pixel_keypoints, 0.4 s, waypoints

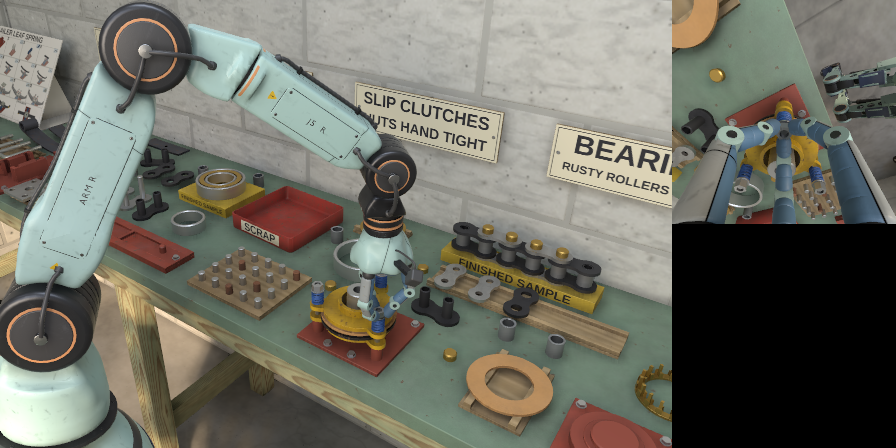R 69 137 972, 0 87 49, -100 -3 4, 10, tips 0 -13 146, 11 7 145, -12 7 145. Base. Camera 707, 0 -87 -49

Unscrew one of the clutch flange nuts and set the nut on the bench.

R545530499552626499530624500t500522487i475484481m524484481 B500500500
